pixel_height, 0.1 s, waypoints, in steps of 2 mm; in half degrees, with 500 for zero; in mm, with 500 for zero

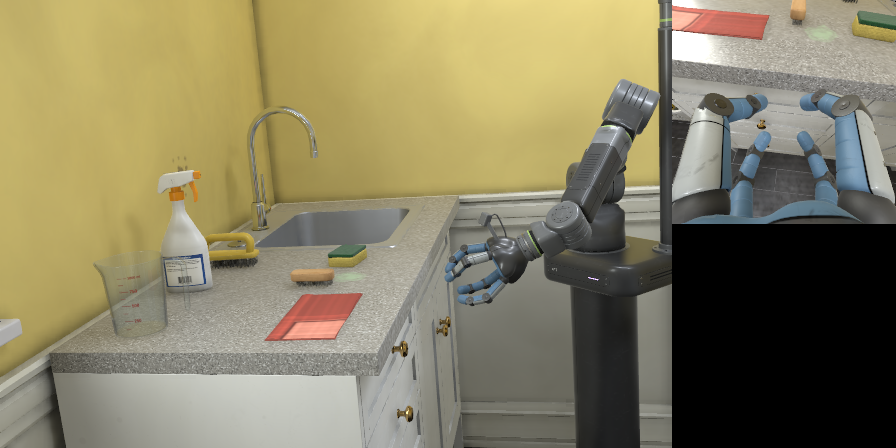R 208 483 1597, -89 44 15, 41 59 69, 56, tips 0 -36 147, 36 0 146, 0 36 146, -36 0 146. Camera 1393, -2 20 98, 100 9 0

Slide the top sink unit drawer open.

R438316426496508502500t500500500i500500500m500500500r500500500
